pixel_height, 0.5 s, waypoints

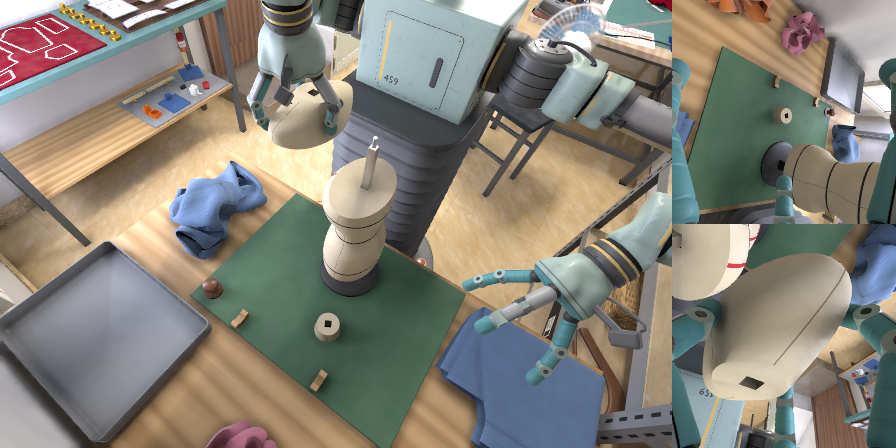R -40 339 462, 4 98 17, -85 -6 53, 95, tips 0 -63 146, 47 27 147, -42 26 147. L 255 459 153, -71 64 -31, -58 -77 -25, 142, tips 0 88 143, 76 -43 144, -76 -43 144. Base. Camera 767, 5 82 58, 100 -6 0

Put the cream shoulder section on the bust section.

R349093502499489500485t500532497i475475493m522477493 L494327307t500500501i501499500m500500500 B500500500
